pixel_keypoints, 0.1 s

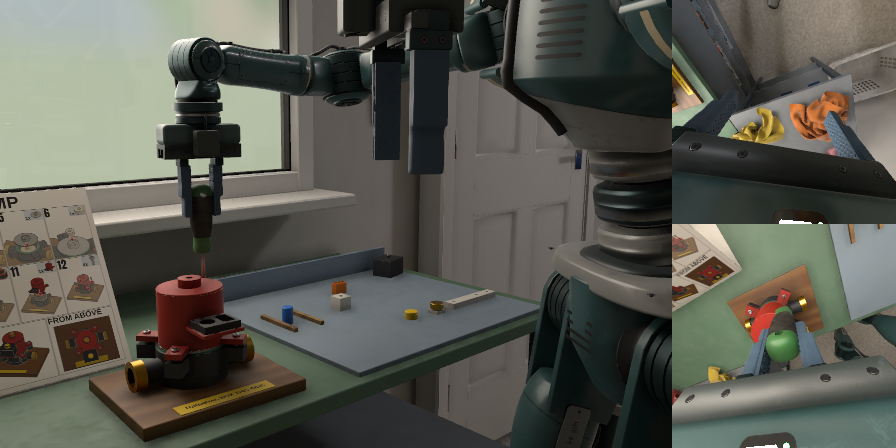R -196 -24 966, 0 99 17, 88 -8 47, 31. L 47 -52 464, 0 99 17, 13 17 -98, 110. Base. Camera 393, 0 -99 -17

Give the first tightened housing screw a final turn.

R362353501350478510379477491 L569129500 B500500500
